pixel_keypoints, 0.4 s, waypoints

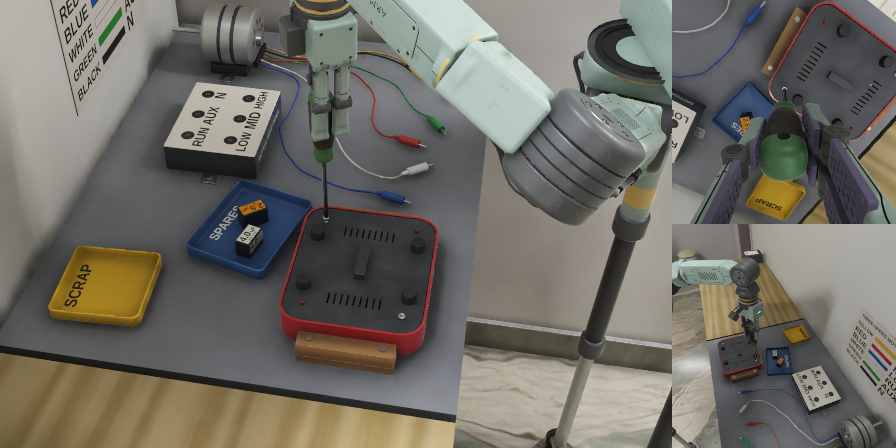R -15 -133 1113, 0 73 69, 35 64 -68, 31. Base. Camera 886, 0 -73 -68

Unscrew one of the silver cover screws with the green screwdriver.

R486209500479336487494340514 B500500500
